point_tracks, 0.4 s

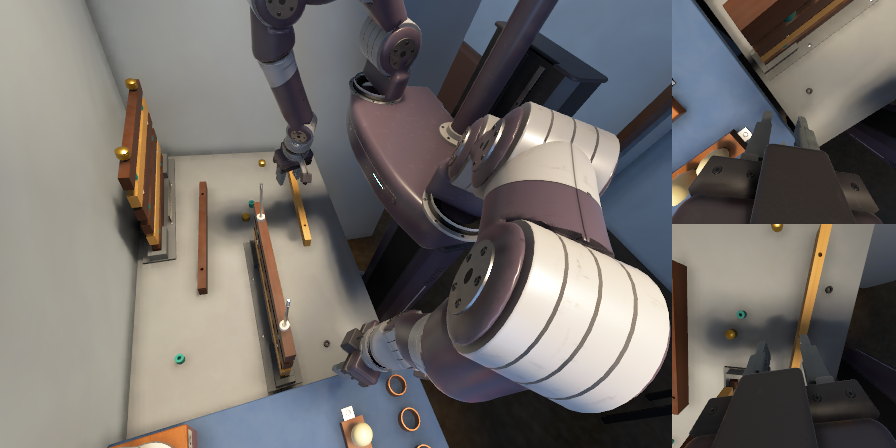R -142 -141 921, -28 40 87, 82 -38 44, 44. L 19 270 613, -39 48 78, 46 -64 62, 35. Base. Camera 1522, 19 -62 -76
0: (293.7, 151.3, 0.817)
1: (277.6, 179.1, 0.907)
2: (296.5, 172.4, 0.935)
10: (374.4, 349.3, 0.519)
11: (350.5, 347.0, 0.630)
12: (338.4, 372.1, 0.596)
base: (0.000, 0.000, 0.000)

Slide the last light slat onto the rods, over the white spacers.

0: (299.4, 142.8, 0.854)
1: (284.5, 174.8, 0.936)
2: (304.4, 171.8, 0.962)
10: (374.3, 349.2, 0.520)
11: (350.5, 347.0, 0.631)
12: (338.4, 372.0, 0.597)
